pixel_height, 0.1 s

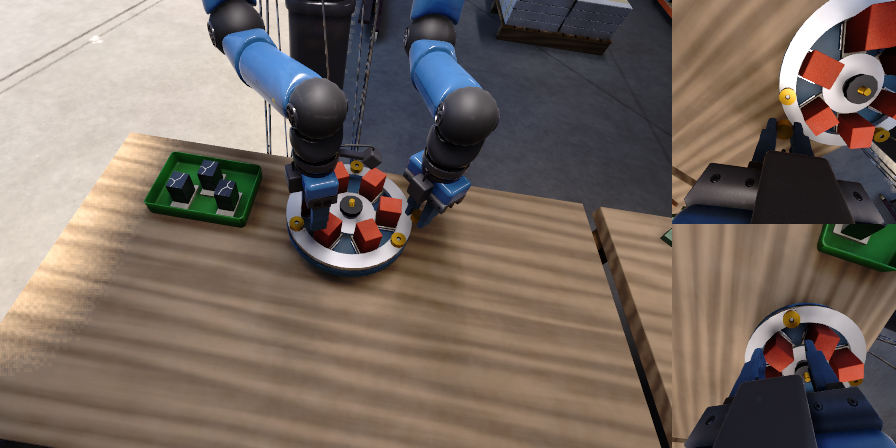R 1 517 369, 1 100 0, -29 0 96, 56. L 196 514 367, 0 100 -1, -57 0 82, 23. Base. Camera 673, 7 83 55, 100 -8 0

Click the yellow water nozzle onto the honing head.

R287223153499478501500 L389200160501527500490 B500500500
